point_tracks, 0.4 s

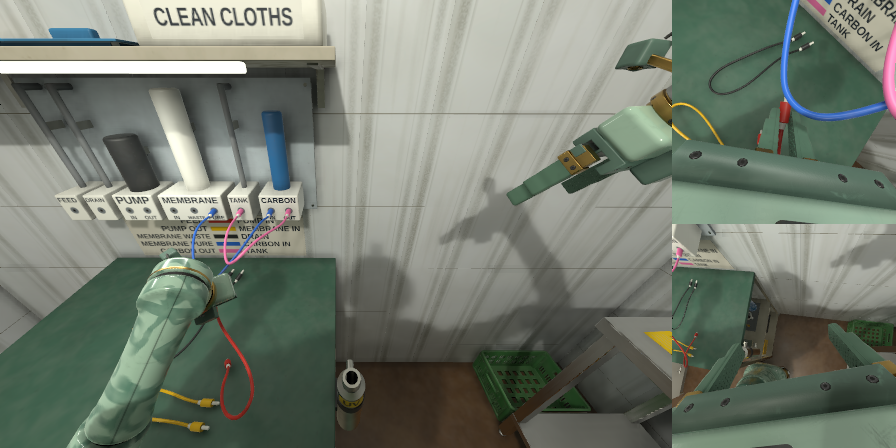R 307 -50 323, -20 42 89, 94 -18 29, 110. L -274 174 501, -25 39 89, 87 -31 38, 13. Base. Head 0 33. Camera 620, 0 -84 -55
0: (677.4, 119.4, 0.216)
1: (516.0, 194.5, 0.304)
2: (576.2, 182.6, 0.341)
10: (196.4, 295.4, 0.395)
11: (220.2, 297.6, 0.507)
12: (204.3, 304.2, 0.495)
base: (0.000, 0.000, 0.000)
head: (0.000, 0.577)

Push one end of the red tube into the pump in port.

0: (677.7, 119.4, 0.216)
1: (516.3, 194.4, 0.304)
2: (576.4, 182.6, 0.342)
10: (165.4, 268.8, 0.347)
11: (206.1, 281.3, 0.458)
12: (195.6, 282.9, 0.455)
